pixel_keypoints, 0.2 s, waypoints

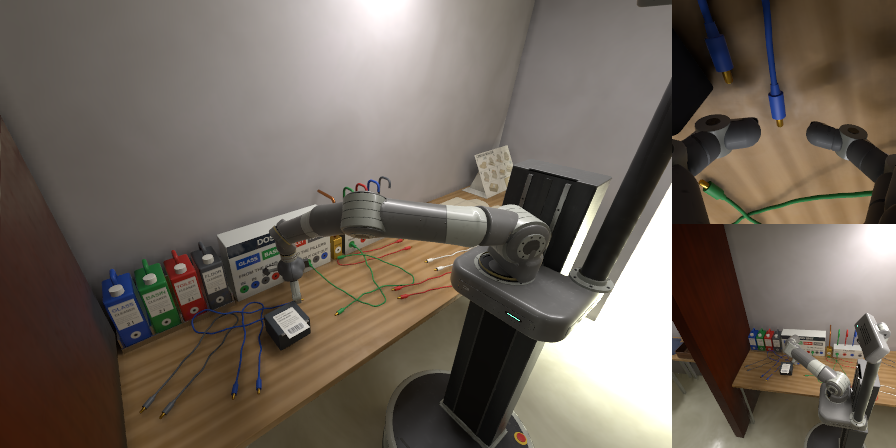R -152 268 1171, 8 84 53, -21 -50 84, 38, tips 0 -32 158, 30 120 161, 0 29 160, -30 125 156. Base. Camera 841, -1 -88 -48

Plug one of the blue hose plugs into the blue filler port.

R454568502459613495459595505t500500500i500505495m500501500r500499500 B500500500
